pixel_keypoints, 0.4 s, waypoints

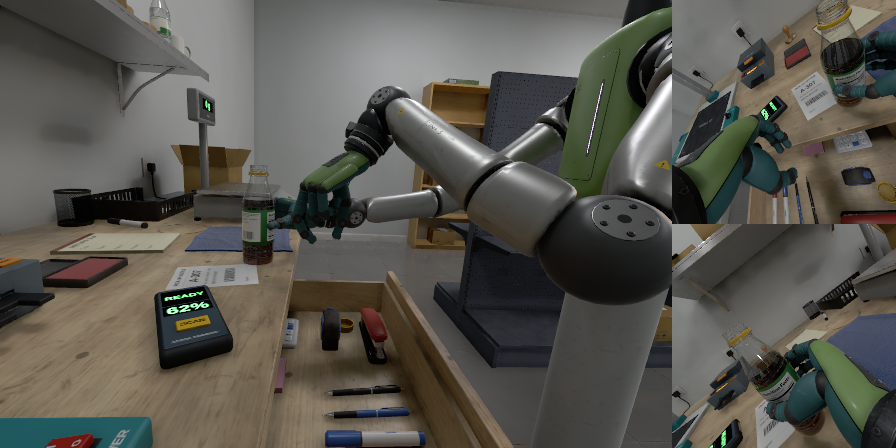R -159 -10 634, -58 33 -75, -81 -32 49, 56, tips 15 10 124, 21 82 125, 4 79 125, -12 76 122, -28 77 109. L -20 14 506, -1 97 24, 93 -7 35, 30, tips 15 -24 124, 24 -69 126, 6 -70 126, -10 -40 66, -22 -39 60. Camera 376, 6 -98 -21

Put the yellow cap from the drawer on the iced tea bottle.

R462468501437502498411482503t500496500i500505500m500504500r500504500l500505500 L464389454502484503460507486t500514500i500486500m500486500r500500500l501500499
